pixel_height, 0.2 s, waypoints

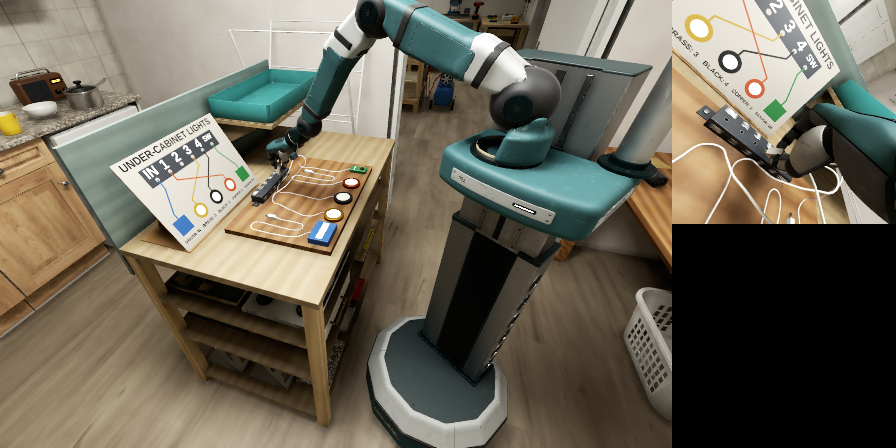R -211 528 987, -9 97 23, -89 -18 41, 2, tips 16 35 124, 16 59 125, 6 44 63. Base. Camera 644, -1 62 78, 100 2 0

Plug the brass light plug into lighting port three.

R277165116509487489499t501505499i501494498m500501500 B500500500
